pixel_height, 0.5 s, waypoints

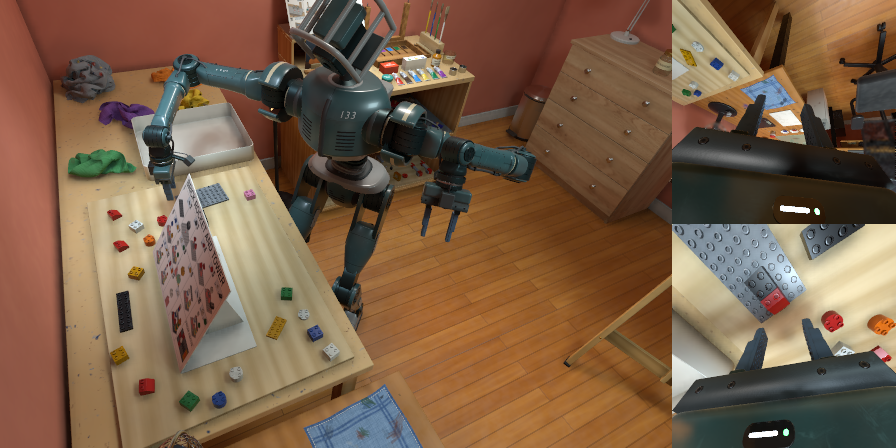R -470 956 1070, 1 100 0, 14 -1 -99, 50. L 305 754 738, -11 88 -45, 97 0 -24, 50. Base. Camera 1037, 5 71 71, 100 -7 0

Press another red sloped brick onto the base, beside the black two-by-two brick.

R153193081500579499500 L435233282 B500500500
